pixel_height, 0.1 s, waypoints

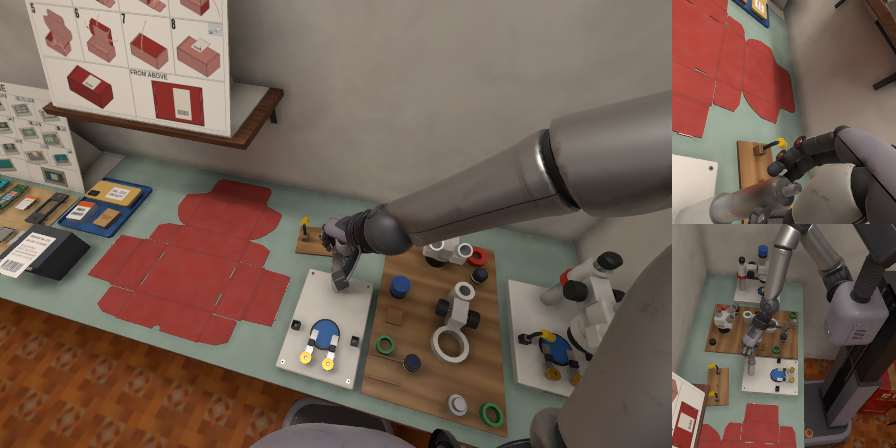R 3 483 284, 0 100 0, -61 0 79, 27, tips 12 19 105, 21 58 105, 5 59 105, -8 34 49. Base. Camera 682, 0 81 59, 100 0 0

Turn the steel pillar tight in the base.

R337251199500383500506t500500500i499502500m500502500r500500504 B500500501
